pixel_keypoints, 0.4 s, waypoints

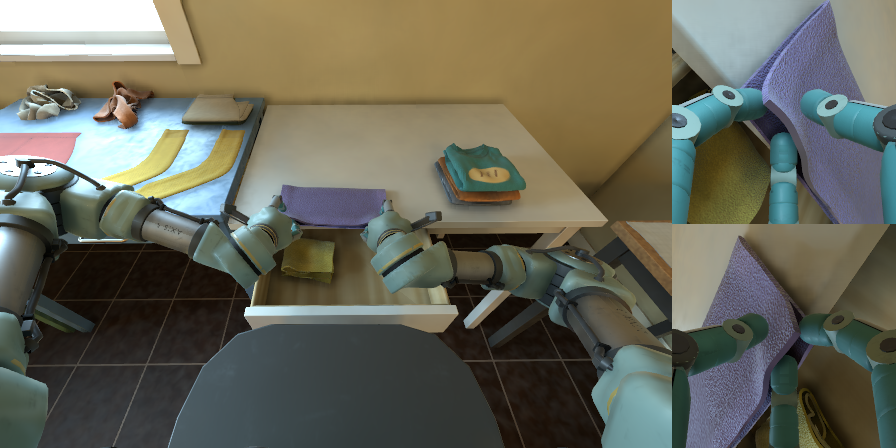R 110 -5 629, 4 -27 96, -3 96 27, 23, tips 0 -20 147, 17 10 146, -16 10 147. L -126 -15 636, 5 -27 96, 3 -96 -27, 25, tips 0 20 146, 18 -10 147, -18 -10 146. Base. Head 0 49. Camera 1295, 0 -66 -75

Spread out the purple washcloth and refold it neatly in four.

R559536437550491446549523451t500497500i503502500m497502500 L422533435439489445439522450t500503500i502498500m498499500 B500500500 E499500
